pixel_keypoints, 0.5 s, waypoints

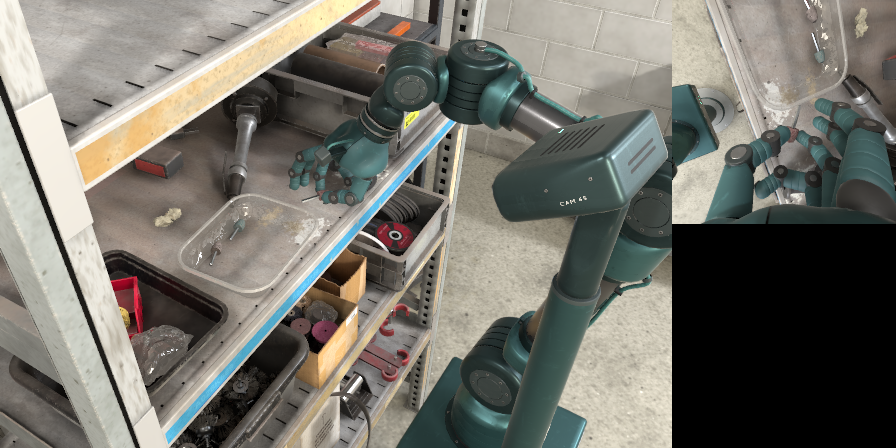R -13 -46 1019, -46 62 63, -64 -73 25, 16, tips 0 -2 141, 35 43 147, 12 43 147, -12 22 149, -35 -22 97. Camera 688, 0 -76 -65

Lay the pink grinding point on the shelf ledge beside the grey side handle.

R546397530513475535507460534t500503499i500500500m500500500r500492498l500500501
